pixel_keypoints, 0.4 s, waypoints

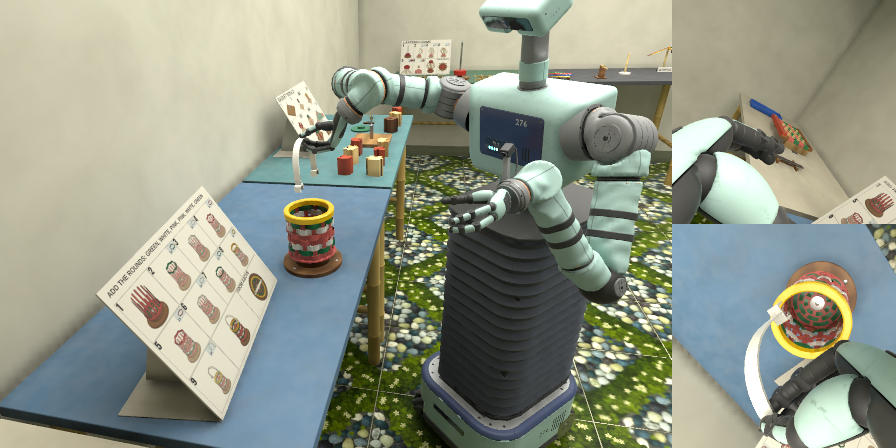R -75 -202 1051, -98 7 19, 15 90 42, 0, tips 13 33 104, 17 45 105, 3 45 105. L 201 -21 781, -98 14 14, 7 -43 90, 81, tips 13 10 103, 18 -89 104, 3 -89 105. Base. Camera 641, -5 -89 -46

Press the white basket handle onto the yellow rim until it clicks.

R519390525470388518470400519t501515495i499489495m501495498 L683464501608464501618498501 B500500500
